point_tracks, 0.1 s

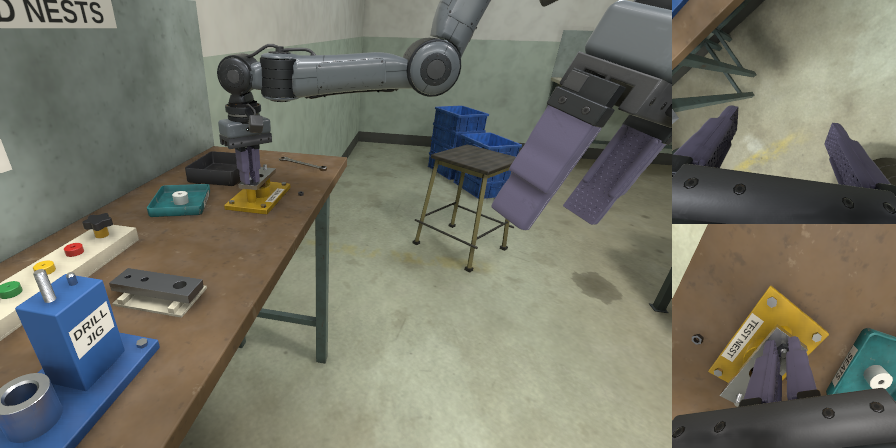R -187 -103 831, -2 89 46, -80 27 -54, 12. L 165 -15 285, -32 80 50, 82 -3 57, 94. Camera 364, 2 -89 -46
0: (243.5, 119.4, 0.776)
1: (255.4, 173.9, 0.840)
2: (241.8, 176.9, 0.823)
10: (680.2, 32.6, 0.225)
11: (589.9, 202.4, 0.317)
12: (513.5, 203.1, 0.253)

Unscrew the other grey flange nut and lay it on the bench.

0: (243.5, 119.5, 0.776)
1: (251.5, 174.0, 0.840)
2: (245.8, 176.9, 0.824)
10: (680.5, 32.6, 0.224)
11: (590.1, 202.4, 0.317)
12: (513.9, 203.2, 0.252)
